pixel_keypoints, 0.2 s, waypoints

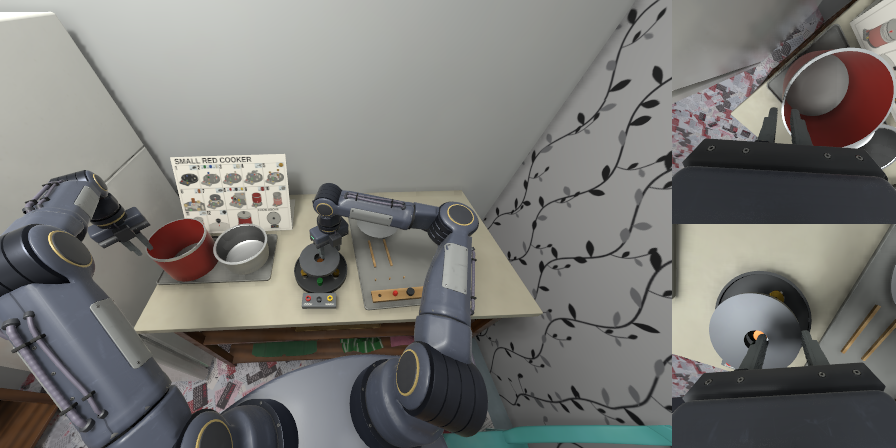R -20 89 745, 0 68 74, 85 -39 36, 50. L -574 73 666, 0 68 73, 67 -54 51, 18. Base. Head -14 47. Camera 1506, 0 -68 -74

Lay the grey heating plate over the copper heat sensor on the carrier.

R492503503485545505501534500 L278493500 B500500500
